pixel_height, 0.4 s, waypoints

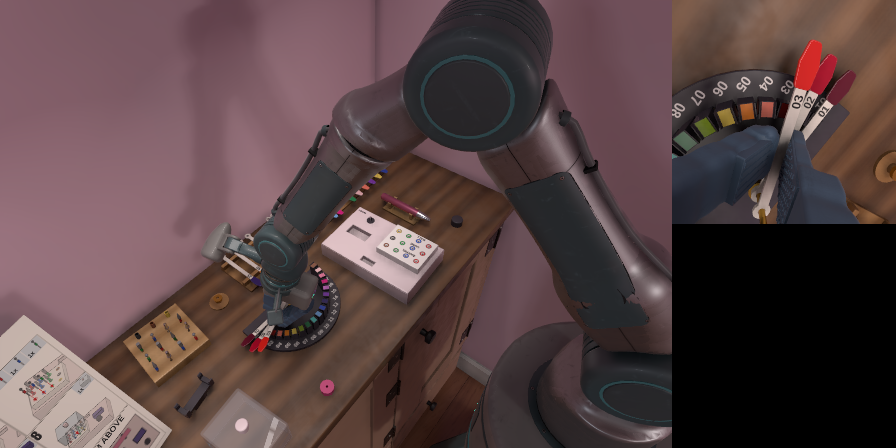R -157 731 457, -22 97 7, -92 -23 33, 7. Camera 768, -4 73 69, 100 6 0

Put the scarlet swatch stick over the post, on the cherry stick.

R275315036501500501504
